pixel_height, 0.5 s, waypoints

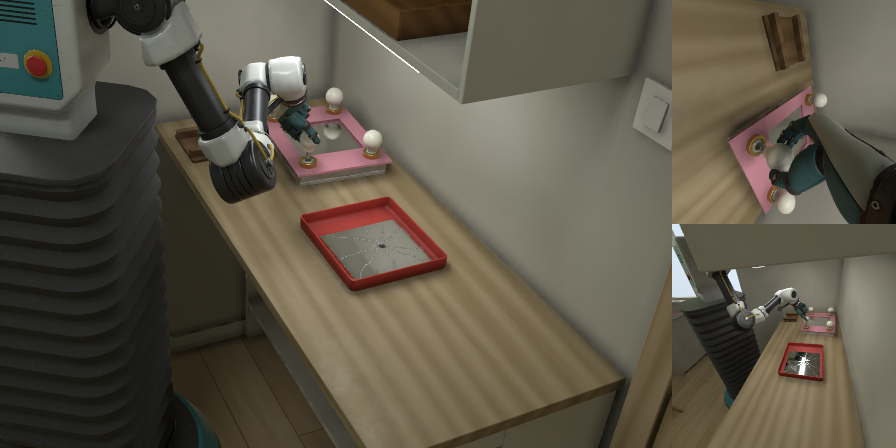R -10 920 1739, 59 80 15, -56 27 78, 36, tips 16 20 124, 24 71 125, 6 71 125, -10 42 56, -22 41 52. Base. Camera 1033, 3 55 83, 100 -6 0

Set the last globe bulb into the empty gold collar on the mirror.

R307142098500500500486t502525494i498487497m499488496r500500500l501499501 B500500500
